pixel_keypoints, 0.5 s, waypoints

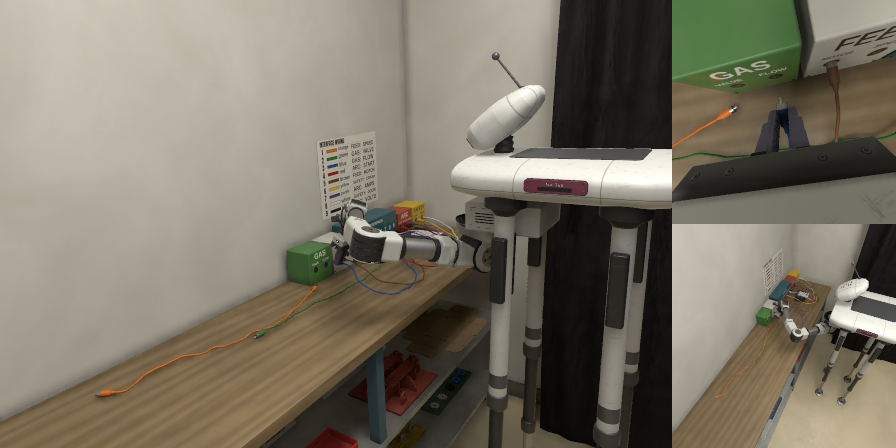R 11 136 1768, -27 83 49, 61 -25 76, 14. Base. Camera 668, -7 -96 -26

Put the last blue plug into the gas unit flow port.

R508520509497560511501558505 B500500500
